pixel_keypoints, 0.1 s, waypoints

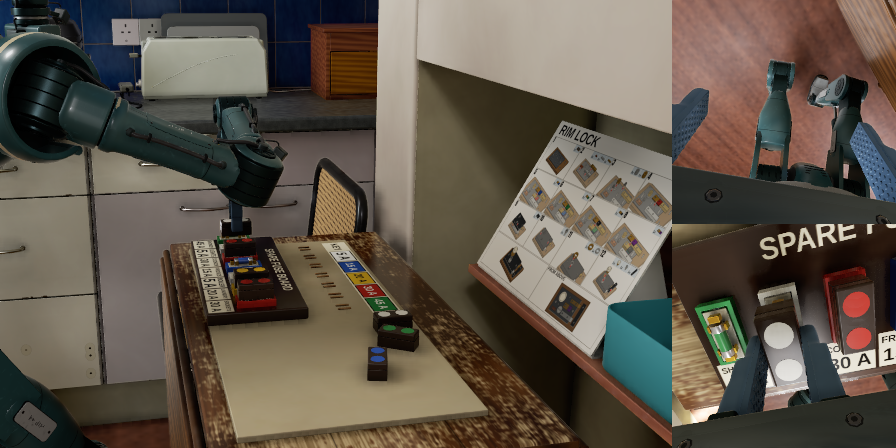R -189 -3 1674, -1 96 28, 21 27 -94, 26. L -565 -254 1675, -1 96 27, 80 17 -57, 110. Base. Camera 1294, 1 -96 -27

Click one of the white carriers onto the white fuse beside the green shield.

R398406501399497493400501508 L197202500 B500500500
